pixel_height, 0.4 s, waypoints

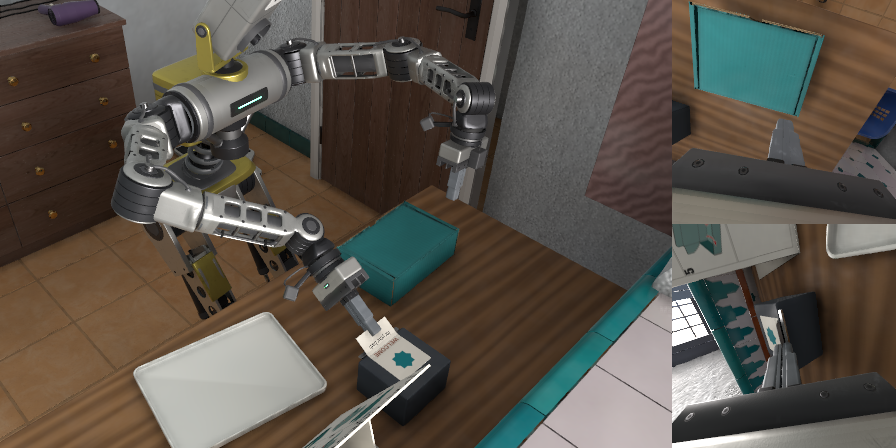R 89 834 783, 60 52 -60, -37 85 37, 0. L 267 758 1099, -8 99 -10, 66 13 74, 0. Base. Camera 928, 2 61 79, 100 -3 0

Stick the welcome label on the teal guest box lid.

R370303143501500501499 L452192169 B500500500
